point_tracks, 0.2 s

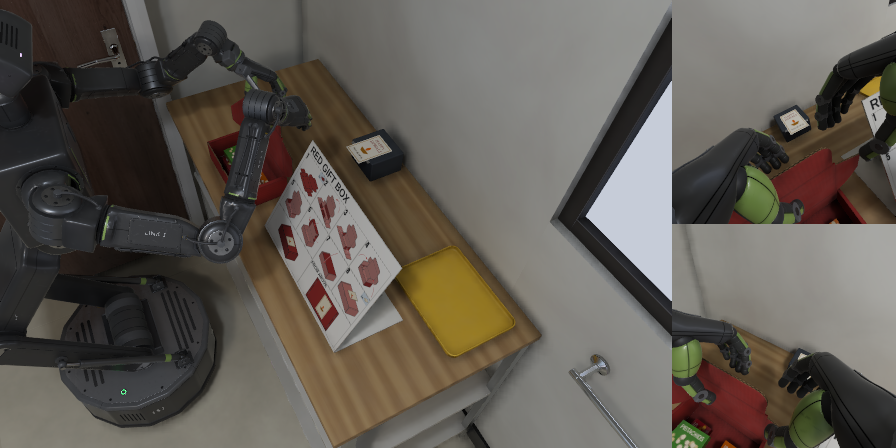R -133 -256 1342, -27 27 93, 80 -47 37, 48, tips 15 15 125, 21 78 125, 4 78 125, -13 79 121, -28 81 109. L -180 -308 1413, 10 82 56, -93 28 -25, 48, tips 16 -15 124, 21 -79 125, 4 -78 125, -12 -79 121, -27 -81 109. Base. Camera 1188, 3 -61 -79
0: (291.4, 97.8, 1.231)
1: (270.6, 126.4, 1.329)
2: (293.3, 115.6, 1.354)
3: (0.015, 0.015, 0.125)
4: (0.021, 0.078, 0.125)
5: (0.004, 0.078, 0.125)
6: (-0.013, 0.079, 0.121)
7: (-0.028, 0.081, 0.109)
10: (258.3, 60.9, 1.346)
11: (254.2, 109.0, 1.404)
12: (279.0, 103.2, 1.421)
13: (0.016, -0.015, 0.124)
14: (0.021, -0.079, 0.125)
15: (0.004, -0.078, 0.125)
16: (-0.012, -0.079, 0.121)
17: (-0.027, -0.081, 0.109)
base: (0.000, 0.000, 0.000)

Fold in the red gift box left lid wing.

0: (291.4, 97.8, 1.231)
1: (270.6, 126.5, 1.329)
2: (293.4, 115.6, 1.354)
3: (0.015, 0.014, 0.124)
4: (0.022, 0.078, 0.125)
6: (-0.012, 0.079, 0.121)
7: (-0.027, 0.080, 0.109)
10: (258.1, 61.7, 1.347)
11: (255.7, 109.4, 1.407)
12: (276.9, 104.3, 1.421)
13: (0.015, -0.020, 0.124)
14: (0.021, -0.074, 0.125)
15: (0.004, -0.073, 0.125)
16: (-0.012, -0.074, 0.121)
17: (-0.027, -0.076, 0.109)
